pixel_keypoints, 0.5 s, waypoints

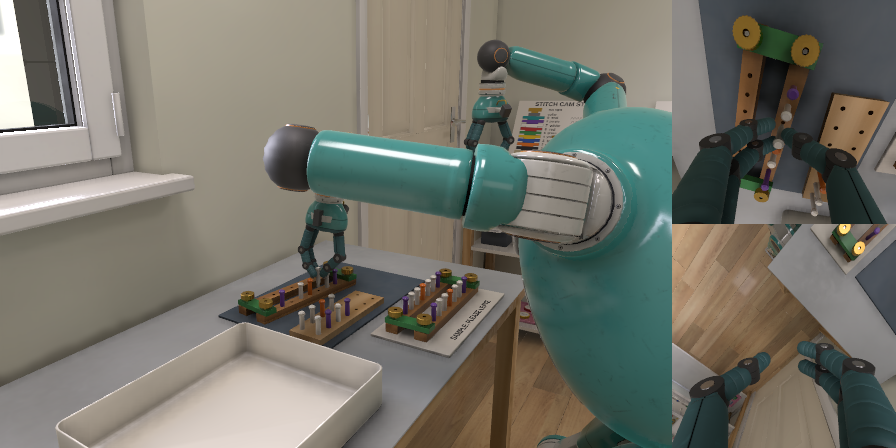R 367 -157 1264, 3 96 27, -97 9 -22, 29, tips 0 -24 145, 12 23 147, -12 23 147. L -30 95 1083, -10 97 24, 86 21 -47, 3, tips 0 5 144, 12 -17 147, -12 -12 147. Base. Camera 445, -2 -96 -27

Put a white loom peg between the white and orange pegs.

R653325500661400500639402499t500501500i500500500m500500500 L490486500488572502481569499t500494497i500500500m500508497 B500500500
